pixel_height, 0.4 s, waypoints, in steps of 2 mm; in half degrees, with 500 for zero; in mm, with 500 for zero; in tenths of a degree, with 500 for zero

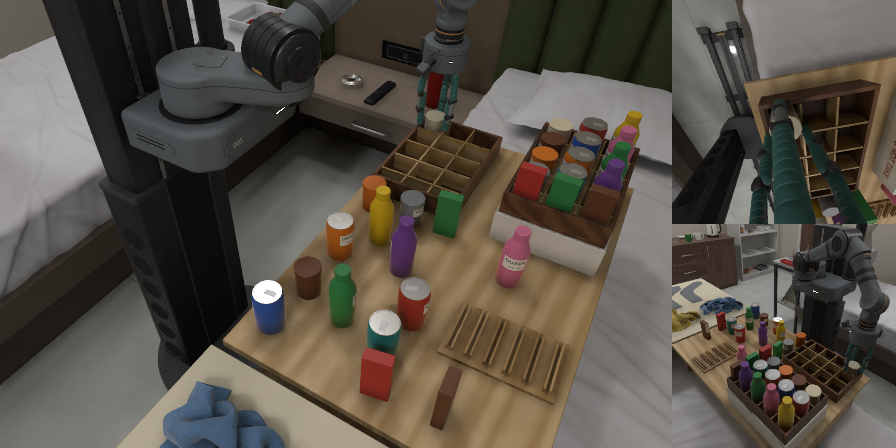R 243 694 1115, -1 100 0, 100 1 3, 58. Base. Camera 1562, 0 69 73, 100 0 0

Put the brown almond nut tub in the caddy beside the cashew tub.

R434107454500500500500 B500500500
